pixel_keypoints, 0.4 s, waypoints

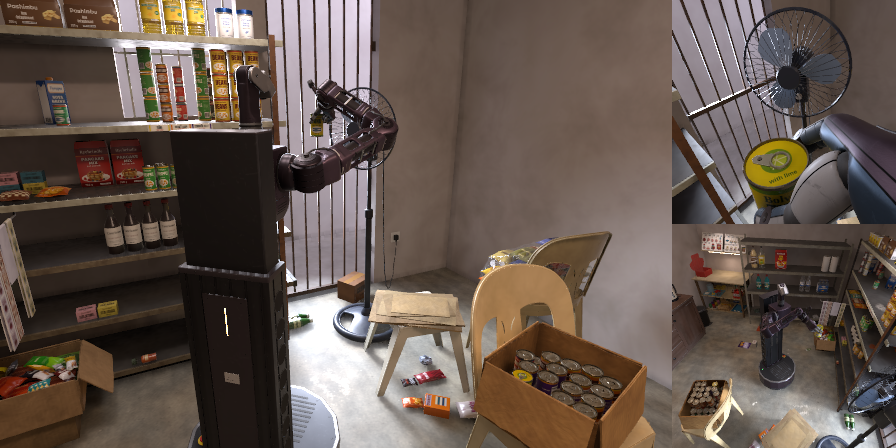R -78 -407 1549, -58 49 65, 63 -24 74, 46, tips 12 13 105, 19 72 108, 5 71 106, -8 36 47, -18 35 43. Base. Camera 1348, -1 -95 -30

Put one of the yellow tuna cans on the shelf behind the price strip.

R497314499475345503484344496t501527493i500498500m500477493r500500500l500500500 B482614624
